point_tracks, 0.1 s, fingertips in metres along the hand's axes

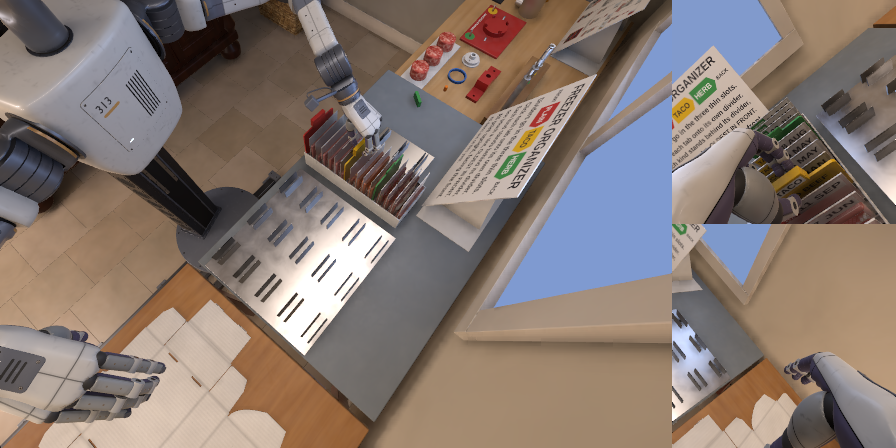R -289 172 404, -1 35 94, 93 35 -12, 96, tips 15 -12 123, 21 106 124, 4 106 125, -13 107 122, -28 104 102. L 69 -218 862, 3 40 92, -75 -60 28, 28, tips 15 -25 124, 24 -68 125, 7 -68 125, -10 -41 63, -22 -39 56. Base. Camera 906, 1 -35 -94
0: (30.9, 360.5, 0.292)
1: (78.3, 336.7, 0.411)
2: (152.8, 372.1, 0.397)
3 thumb: (0.015, -0.012, 0.123)
4 index: (0.021, 0.106, 0.124)
5 middle: (0.004, 0.106, 0.125)
6 ring: (-0.013, 0.107, 0.122)
7 little: (-0.028, 0.104, 0.102)
10: (361.7, 114.0, 0.752)
11: (353.0, 140.6, 0.869)
12: (366.3, 149.6, 0.856)
13 thumb: (0.015, -0.025, 0.124)
14 index: (0.024, -0.068, 0.125)
15 middle: (0.007, -0.068, 0.125)
16 ring: (-0.010, -0.041, 0.063)
17 little: (-0.022, -0.039, 0.056)
base: (0.000, 0.000, 0.000)

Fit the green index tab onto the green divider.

0: (31.1, 360.4, 0.292)
1: (78.4, 336.7, 0.411)
2: (152.9, 372.1, 0.397)
10: (361.8, 113.9, 0.752)
11: (353.1, 140.5, 0.869)
12: (366.4, 149.5, 0.855)
13 thumb: (0.015, -0.025, 0.125)
15 middle: (0.007, -0.069, 0.125)
16 ring: (-0.010, -0.041, 0.065)
17 little: (-0.022, -0.040, 0.058)
